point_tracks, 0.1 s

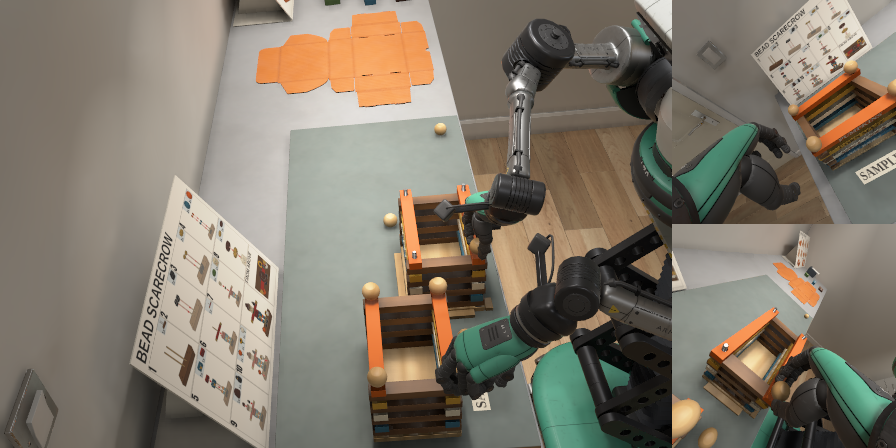R 245 35 1234, 8 74 67, -14 -66 74, 22, tips 14 28 125, 24 64 126, 6 65 125, -10 42 56, -22 41 51. L 196 215 985, 10 73 68, 100 -9 -5, 44, tips 15 -17 125, 24 -76 125, 6 -77 125, -10 -40 66, -22 -39 59. Base. Camera 1886, -10 -74 -67
0: (481.5, 189.8, 1.154)
1: (481.3, 252.0, 1.219)
2: (474.3, 235.6, 1.250)
3: (0.014, 0.028, 0.125)
4: (0.024, 0.064, 0.126)
5: (0.006, 0.065, 0.125)
6: (-0.010, 0.042, 0.056)
7: (-0.022, 0.041, 0.051)
10: (481.6, 324.6, 0.904)
11: (501.4, 378.2, 0.984)
12: (454.4, 381.8, 0.987)
13: (0.015, -0.017, 0.125)
14: (0.024, -0.076, 0.125)
15: (0.006, -0.077, 0.125)
16: (-0.010, -0.040, 0.066)
17: (-0.022, -0.039, 0.059)
base: (0.000, 0.000, 0.000)

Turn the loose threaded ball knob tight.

0: (481.4, 189.2, 1.153)
1: (480.0, 248.4, 1.223)
2: (475.4, 237.9, 1.243)
3: (0.016, 0.035, 0.123)
4: (0.023, 0.059, 0.125)
5: (0.006, 0.062, 0.124)
7: (-0.021, 0.041, 0.051)
10: (481.8, 324.2, 0.904)
11: (501.7, 377.9, 0.984)
12: (454.6, 381.5, 0.987)
13: (0.015, -0.016, 0.124)
16: (-0.010, -0.040, 0.065)
17: (-0.021, -0.039, 0.059)
